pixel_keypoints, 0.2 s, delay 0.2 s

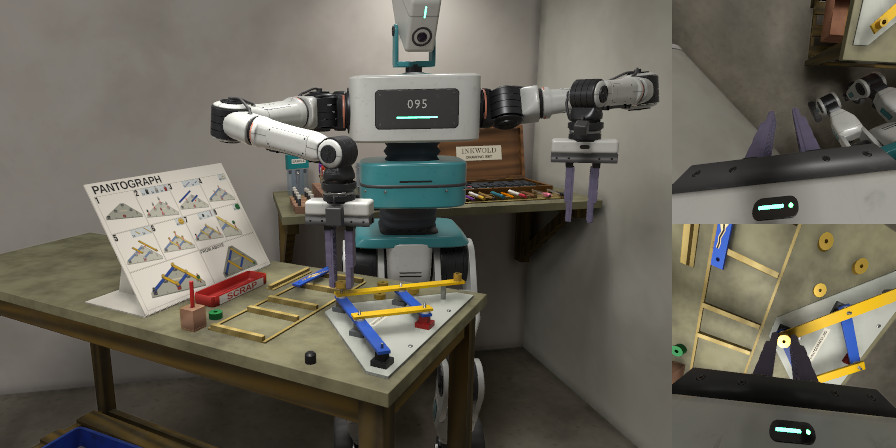R 11 115 1177, 3 98 21, 96 3 -28, 23. L 527 -17 1269, 2 98 22, -94 -6 33, 31. Base. Camera 435, -2 -98 -22

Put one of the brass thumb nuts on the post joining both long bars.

R503503501499588499510589504 L744405500 B500500500
